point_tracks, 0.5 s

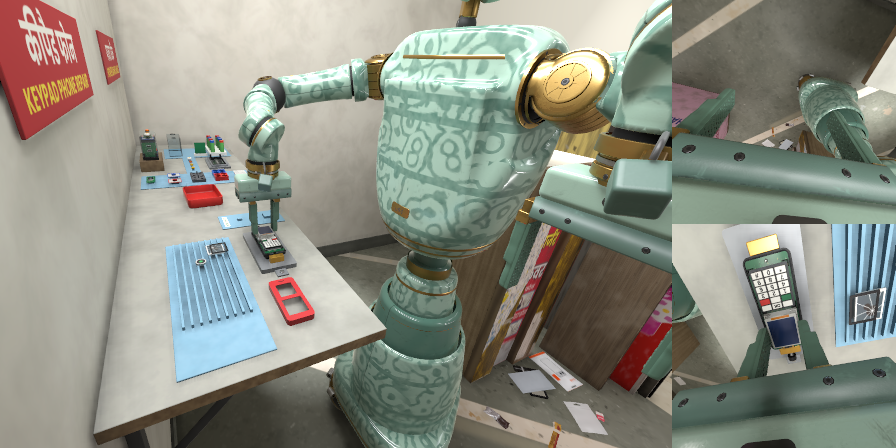R -163 6 712, -8 90 43, -88 14 -45, 33. L 214 78 282, -8 90 43, -51 -41 76, 110. Base. Camera 373, 8 -90 -43
0: (262.2, 174.5, 0.660)
1: (274.8, 223.8, 0.724)
2: (251.7, 227.2, 0.700)
10: (639.3, 182.8, 0.230)
11: (506.4, 272.1, 0.331)
12: (668.2, 364.2, 0.233)
base: (0.000, 0.000, 0.000)

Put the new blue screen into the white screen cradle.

0: (262.0, 177.6, 0.664)
1: (274.2, 226.4, 0.727)
2: (251.8, 229.8, 0.704)
10: (639.4, 182.9, 0.230)
11: (506.4, 272.1, 0.331)
12: (668.3, 364.3, 0.233)
